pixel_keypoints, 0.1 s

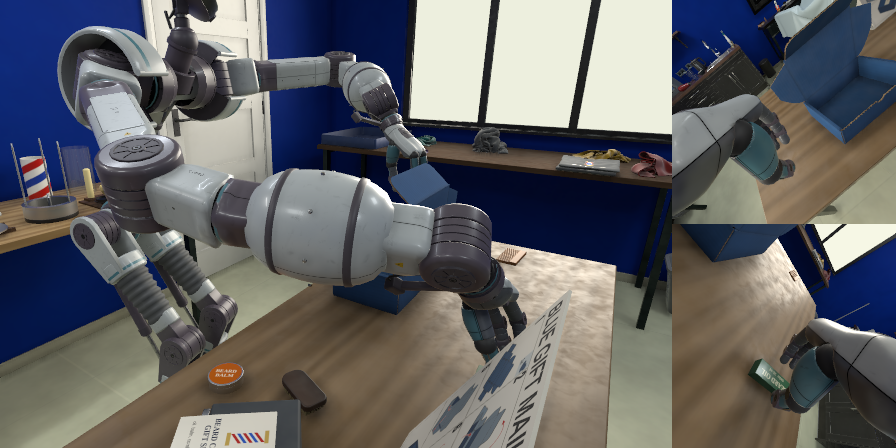R 258 209 647, 32 94 13, 52 -28 80, 52, tips 21 22 153, 30 94 155, 6 95 155. L 189 -103 1180, -1 95 32, -71 -23 67, 30, tips 22 -33 153, 30 -83 154, 5 -83 155. Base. Camera 461, 1 -94 -33

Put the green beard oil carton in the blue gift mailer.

R645609507662738504672696509t500500500 L569378500559441502575447497t500500500i500500500m501499501 B500500500
